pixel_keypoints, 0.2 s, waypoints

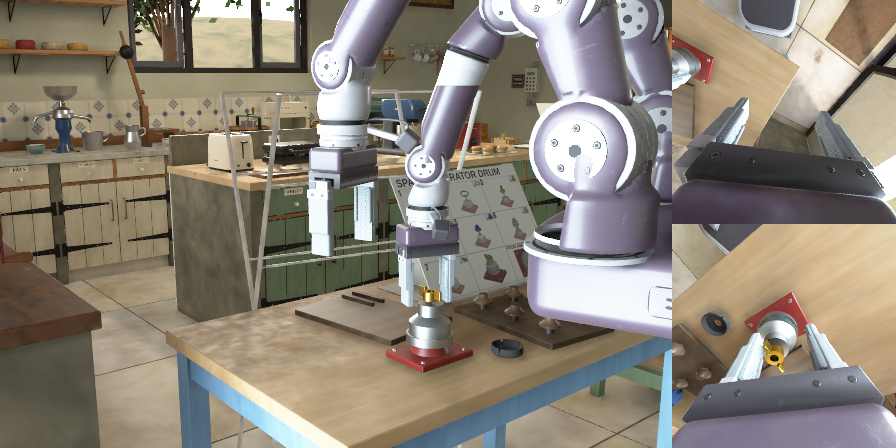R 153 121 1195, 2 98 19, -95 7 -29, 60. L 12 19 944, 1 98 19, -55 17 -82, 94. Base. Camera 1315, -1 -98 -20

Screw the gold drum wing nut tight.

R571503488590603491549613485 L507385498
